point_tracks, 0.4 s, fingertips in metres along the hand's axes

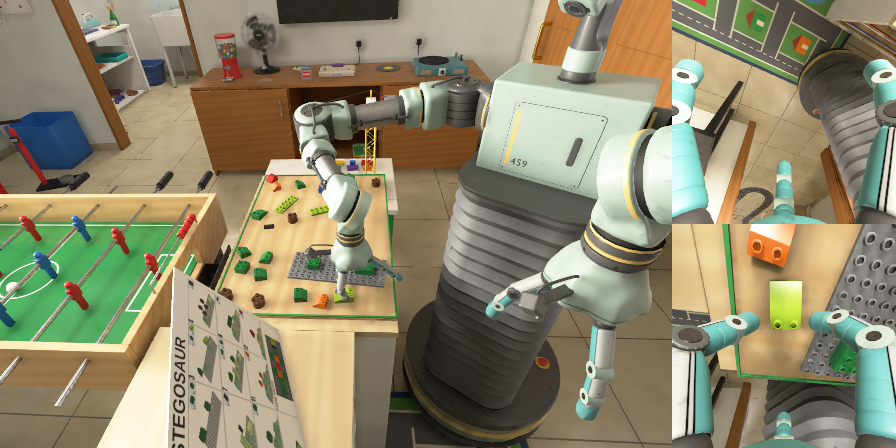R 38 148 860, 5 78 62, 45 -57 69, 104, tips 0 -34 147, 30 17 147, -98 56 127. L 280 145 444, 5 78 62, -78 -36 51, 142, tips 0 82 147, 71 -41 147, -71 -41 147. Base. Camera 708, -5 -78 -62
0: (349.8, 247.7, 0.786)
1: (339.5, 303.3, 0.818)
2: (361.1, 267.5, 0.903)
3 thumb: (0.000, -0.034, 0.147)
4 index: (0.030, 0.017, 0.147)
5 middle: (-0.098, 0.056, 0.127)
10: (600.3, 272.5, 0.370)
11: (494.4, 308.5, 0.485)
12: (639.6, 377.6, 0.403)
13 thumb: (0.000, 0.082, 0.147)
14 index: (0.071, -0.041, 0.147)
15 middle: (-0.071, -0.041, 0.147)
base: (0.000, 0.000, 0.000)

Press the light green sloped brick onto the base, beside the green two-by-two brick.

0: (350.0, 255.7, 0.801)
1: (339.8, 309.9, 0.833)
2: (361.0, 274.1, 0.919)
10: (600.1, 272.7, 0.370)
11: (494.3, 308.7, 0.485)
12: (639.4, 377.7, 0.403)
